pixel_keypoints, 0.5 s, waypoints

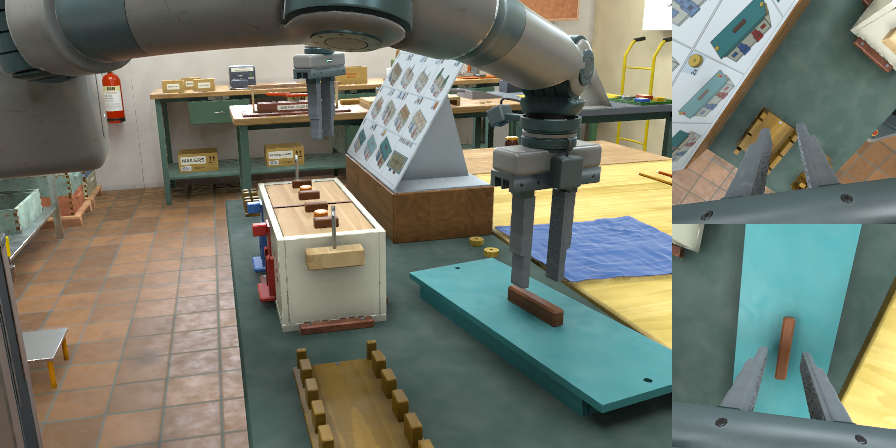R 260 64 813, 2 96 29, 93 -12 35, 44. L -29 -199 1375, 3 96 29, -55 26 -79, 33. Base. Camera 393, -3 -96 -29

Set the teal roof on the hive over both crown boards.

R702485518676623518716610517 L484278500 B500500500
